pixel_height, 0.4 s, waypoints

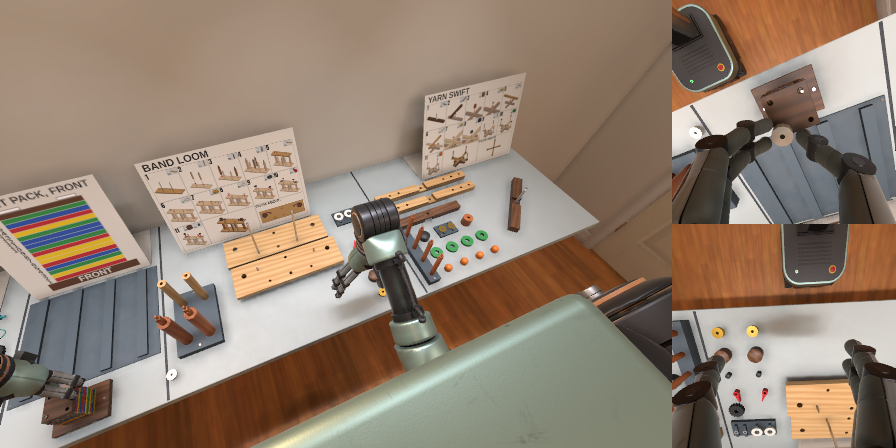R 71 652 323, 0 100 0, -92 0 -38, 126, tips 0 -75 146, 12 74 147, -12 74 147. L -565 686 92, 0 100 0, -100 0 5, 25, tips 0 22 145, 12 -20 147, -12 -21 147. Base. Camera 787, 0 80 60, 100 0 0

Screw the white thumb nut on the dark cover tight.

R364278135 L061388101500393500500t500500500i500500500m500500500 B500500500
